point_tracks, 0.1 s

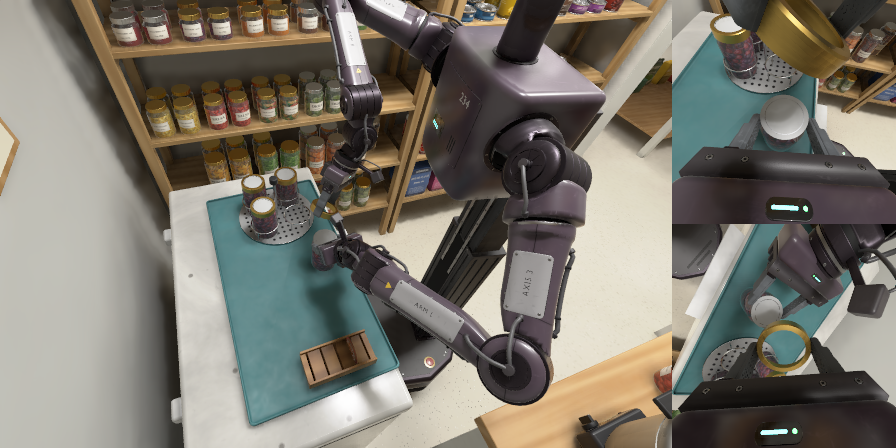R -30 -44 879, -41 79 46, -36 32 -88, 73. L -24 53 939, -38 -10 92, 89 -32 33, 66. Base. Camera 1729, 7 -64 -77
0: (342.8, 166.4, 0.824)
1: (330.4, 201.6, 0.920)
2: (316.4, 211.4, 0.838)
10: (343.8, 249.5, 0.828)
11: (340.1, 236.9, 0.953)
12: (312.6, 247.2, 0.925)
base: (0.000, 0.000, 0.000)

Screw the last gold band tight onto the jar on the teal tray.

0: (342.6, 166.4, 0.824)
1: (329.6, 202.0, 0.916)
2: (317.0, 210.8, 0.842)
10: (343.8, 249.5, 0.829)
11: (343.5, 235.7, 0.957)
12: (308.9, 248.6, 0.921)
